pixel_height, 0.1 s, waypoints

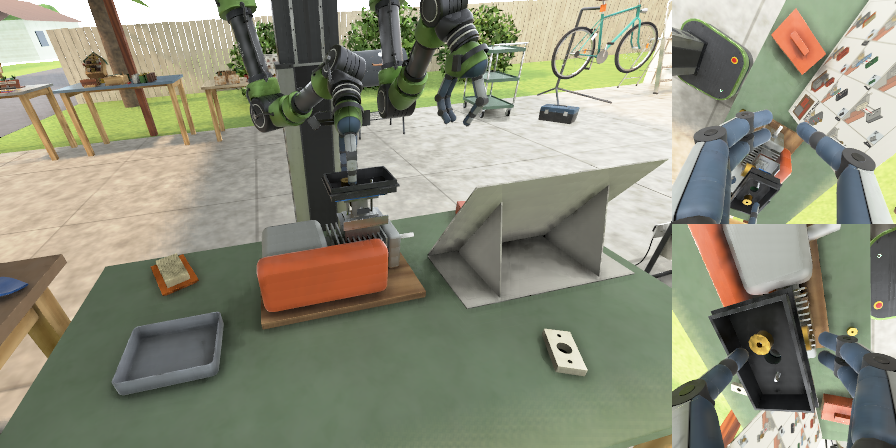R 16 286 680, 1 97 -22, -4 22 97, 77, tips 0 -49 145, 12 45 146, -12 45 146. L 273 201 782, -1 100 0, 64 0 -76, 27, tips 0 23 145, 12 -21 146, -12 -22 146. Base. Camera 532, -3 52 86, 100 6 0

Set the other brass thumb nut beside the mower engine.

R349162272524500501501t500501500i500500500m500500500 L458117330500500500499t500499499i500500500m500501500 B500500500
